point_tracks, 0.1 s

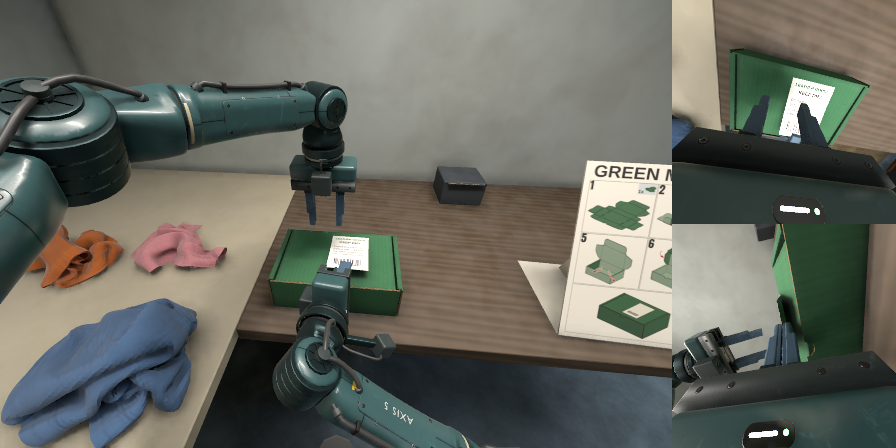R 16 82 504, 24 -42 88, -3 90 43, 0. L -19 -11 551, 1 79 61, 100 5 -8, 40. Base. Head 0 36. Camera 453, 0 -81 -59
0: (326.0, 316.4, 0.399)
1: (344.1, 264.1, 0.500)
2: (343.7, 273.5, 0.509)
10: (322.8, 159.7, 0.478)
11: (340.6, 217.8, 0.548)
12: (309.8, 216.4, 0.553)
base: (0.000, 0.000, 0.000)
head: (0.002, 0.627)

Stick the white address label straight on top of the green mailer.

0: (326.2, 318.1, 0.400)
1: (344.2, 265.6, 0.501)
2: (343.7, 274.9, 0.510)
10: (338.7, 168.2, 0.491)
11: (354.0, 224.2, 0.561)
12: (323.8, 222.7, 0.566)
